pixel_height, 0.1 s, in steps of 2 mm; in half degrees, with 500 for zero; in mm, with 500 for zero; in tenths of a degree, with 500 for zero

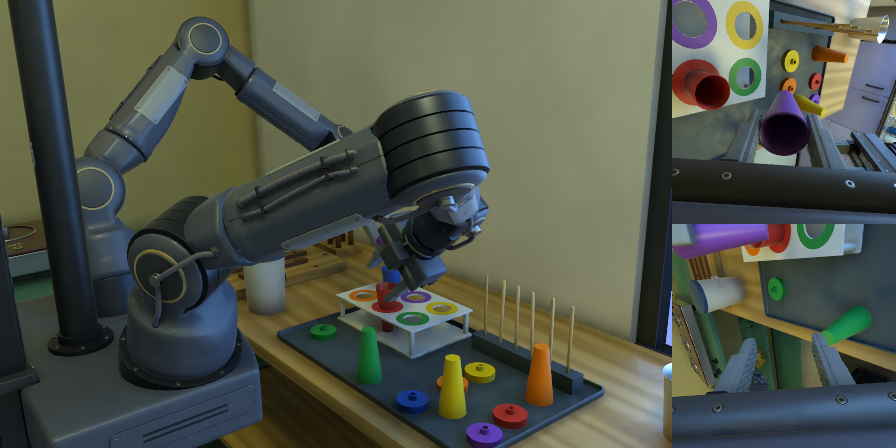R 62 399 1045, -42 69 59, 41 72 -56, 53. L 85 386 1194, 42 70 -58, 41 -71 -57, 42. Base. Camera 1380, -1 28 96, 100 4 0

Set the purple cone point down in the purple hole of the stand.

R379283486484500489500 L395242494516500511496 B500500500
